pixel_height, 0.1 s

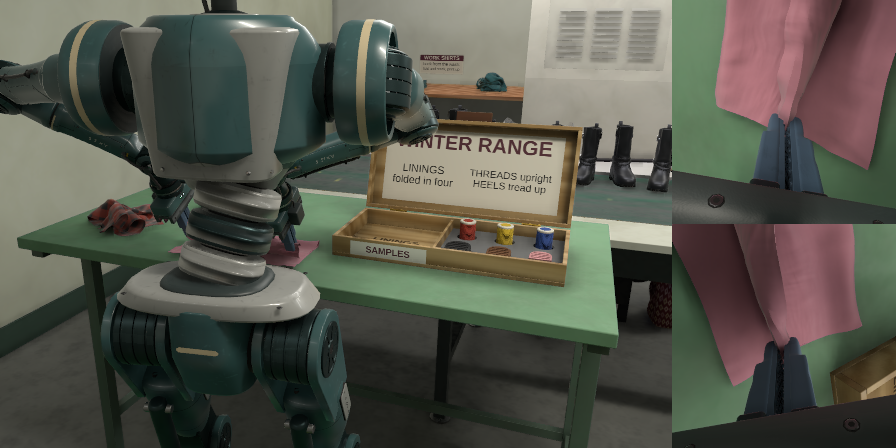R -98 453 1242, 16 88 44, 31 -47 83, 3. L -337 451 1338, 18 89 43, -31 46 -83, 2. Base. Camera 493, 0 31 95, 100 0 0

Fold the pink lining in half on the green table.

R290244036501500500537 L188229038502500500539 B500500500
